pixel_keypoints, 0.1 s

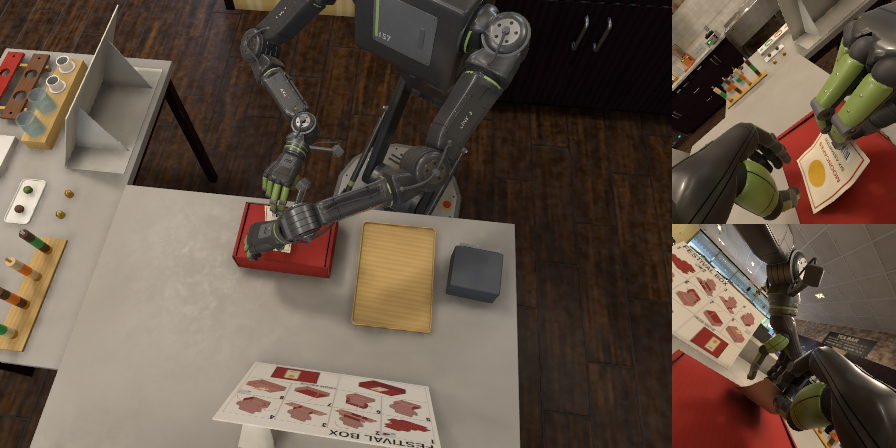R -142 -37 1238, -28 90 34, -23 28 -93, 0, tips 16 43 122, 23 55 124, 6 56 124, -10 43 56, -22 42 51. L -163 54 1218, 4 44 90, 99 11 -10, 31, tips 14 -24 124, 21 -70 125, 4 -70 125, -12 -70 122, -28 -73 109. Base. Camera 2011, -4 -43 -90

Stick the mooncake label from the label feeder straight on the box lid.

R456413511446476516443480511t501505498i500498499m500497499r500500500l501499501 L427494508447528507424524507t500500500i500500500m500500500l500500500 B500500500
